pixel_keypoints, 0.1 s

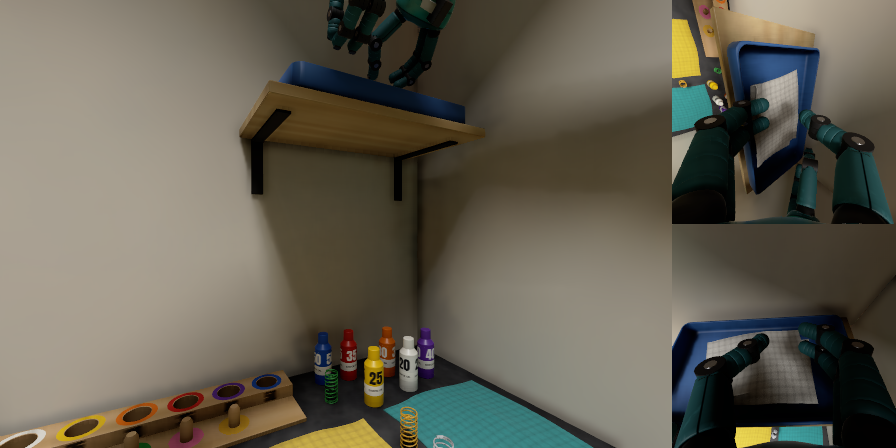R 88 -260 513, -39 55 73, 88 0 47, 32, tips 0 -25 146, 12 24 147, -12 24 147. L 7 -257 396, -31 74 60, -34 -67 66, 33, tips 0 25 145, 12 -24 147, -12 -24 147. Base. Head 0 0. Camera 279, 0 -100 0

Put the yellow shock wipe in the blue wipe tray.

R592161500538272503560281498t500500500i500500501m500500499 L539092500497206503512221496t500500500i500500500m500500500 B495498503 E500500
